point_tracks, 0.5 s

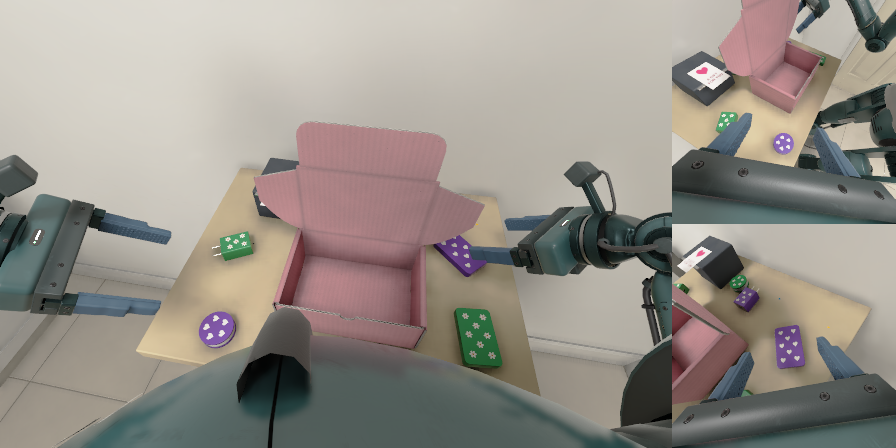R 261 23 503, -44 3 90, 79 -46 40, 88. L -219 54 372, 76 26 60, 19 79 -58, 86. Base. Head -8 50. Camera 497, 0 -64 -77
0: (581.0, 238.6, 0.396)
1: (475.6, 253.7, 0.482)
2: (514.5, 222.1, 0.525)
10: (15.2, 245.9, 0.301)
11: (144.8, 309.9, 0.341)
12: (158.8, 232.2, 0.403)
base: (0.000, 0.000, 0.000)
head: (-0.140, 0.871)

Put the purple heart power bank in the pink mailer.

0: (569.6, 243.6, 0.407)
1: (470.3, 256.1, 0.499)
2: (512.4, 227.1, 0.537)
10: (65.3, 289.1, 0.370)
11: (160.3, 348.8, 0.402)
12: (178.7, 277.3, 0.470)
